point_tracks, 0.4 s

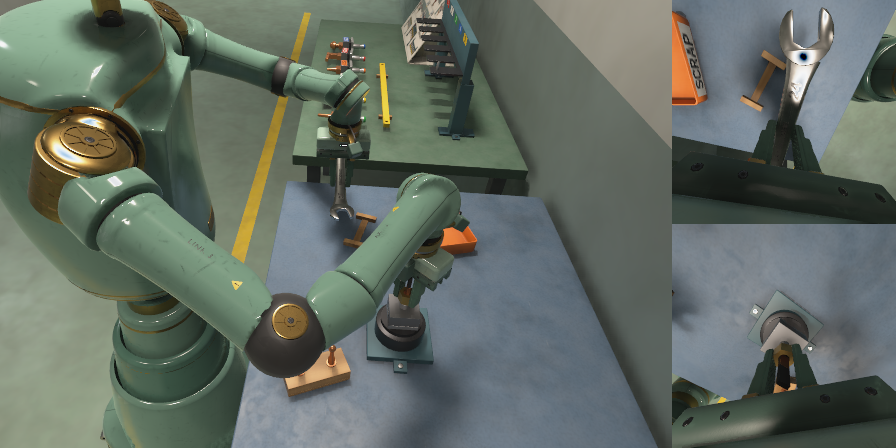R 123 122 818, -5 75 67, 71 49 -50, 23. L 10 -98 1059, -5 75 66, -100 -4 -3, 23. Base. Camera 740, 5 -75 -65
0: (417.0, 244.0, 0.738)
1: (396.2, 286.5, 0.829)
2: (415.8, 300.6, 0.807)
10: (343.0, 132.5, 0.980)
11: (330.0, 178.9, 1.058)
12: (349.1, 179.8, 1.059)
base: (0.000, 0.000, 0.000)

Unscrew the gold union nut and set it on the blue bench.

0: (416.6, 243.8, 0.738)
1: (400.1, 294.1, 0.816)
2: (411.0, 292.4, 0.820)
10: (343.0, 132.1, 0.979)
11: (335.0, 178.8, 1.058)
12: (344.1, 179.2, 1.058)
